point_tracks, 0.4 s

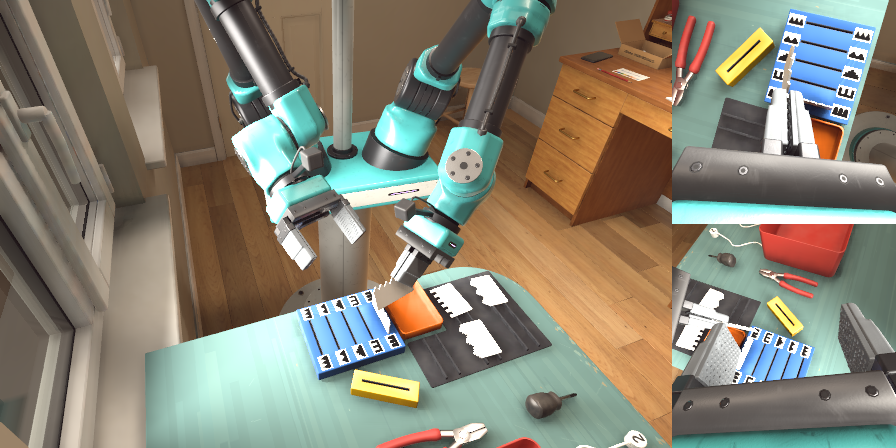R -7 30 637, 58 79 -22, -70 34 -63, 94. L 115 88 717, -53 84 10, -45 -38 81, 2. Camera 676, -1 -77 -64
0: (286.3, 181.4, 0.664)
1: (356.0, 229.7, 0.673)
2: (301.9, 257.6, 0.601)
10: (443.1, 214.8, 0.705)
11: (399.8, 272.0, 0.726)
12: (407.3, 278.1, 0.708)

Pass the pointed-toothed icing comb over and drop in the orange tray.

0: (304.8, 190.1, 0.677)
1: (368.1, 236.2, 0.701)
2: (340.3, 258.2, 0.627)
10: (472.4, 219.5, 0.697)
11: (419.2, 269.4, 0.723)
12: (424.0, 275.1, 0.705)
